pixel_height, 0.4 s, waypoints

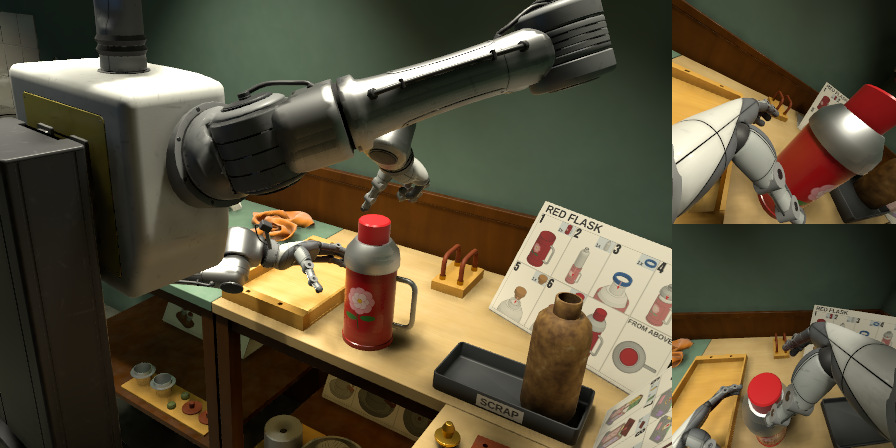R 118 405 1125, -29 85 44, 83 0 56, 100, tips 9 -6 134, 26 111 135, 7 110 135, -11 43 70. L 27 613 1194, 82 35 -46, -49 0 -87, 104, tips 7 25 126, 25 -132 122, 6 -134 120, -11 -131 119. Base. Camera 752, 1 38 92, 100 -3 0

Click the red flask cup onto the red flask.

R391186374500500500502t500498500i500500500m500501500r500500501 L327263153500500499500t499506495i500498498m500499500r500496498 B500500500
